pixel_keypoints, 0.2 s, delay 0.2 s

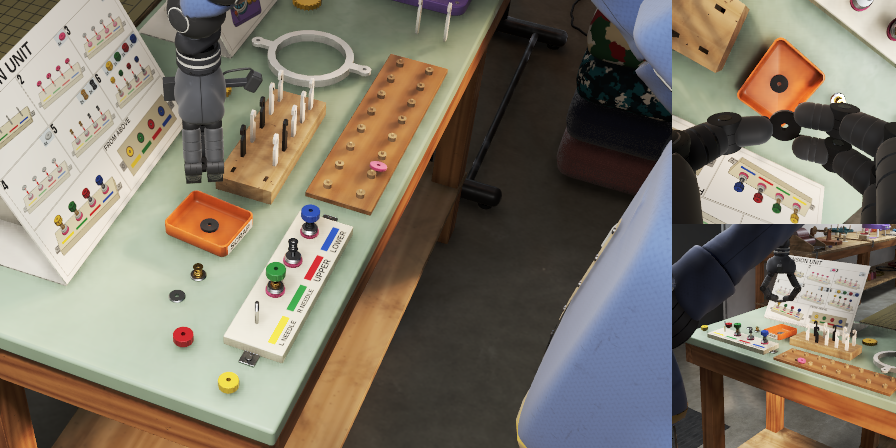R -193 -87 1627, -5 73 69, 14 69 -71, 16, tips 0 -21 159, 15 17 160, -15 18 160. Base. Camera 2071, 6 -72 -69

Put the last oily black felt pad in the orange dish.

R356289515359380511359394518t500505498i500496498m500495498 B500500500
